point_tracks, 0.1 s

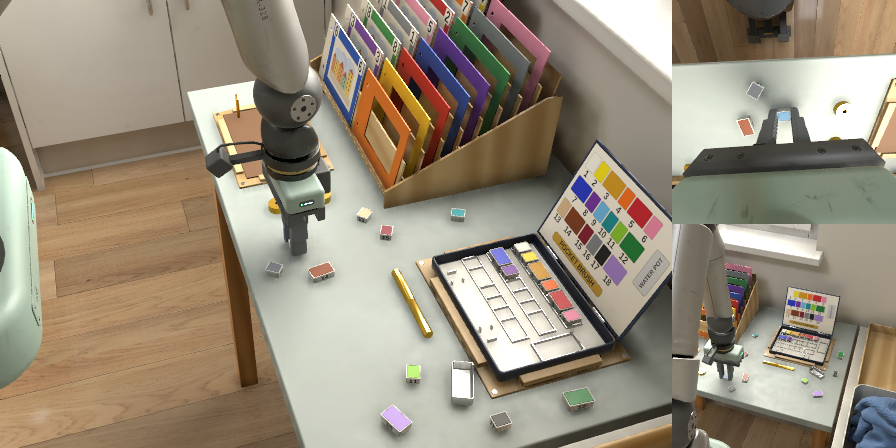R -53 20 1034, 0 74 67, -35 -63 70, 18. Base. Camera 726, 0 -74 -67
0: (290.5, 165.4, 0.954)
1: (298.8, 247.7, 1.021)
2: (289.6, 228.7, 1.048)
base: (0.000, 0.000, 0.000)

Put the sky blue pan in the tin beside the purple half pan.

0: (290.4, 163.1, 0.951)
1: (298.5, 245.2, 1.019)
2: (289.6, 227.3, 1.045)
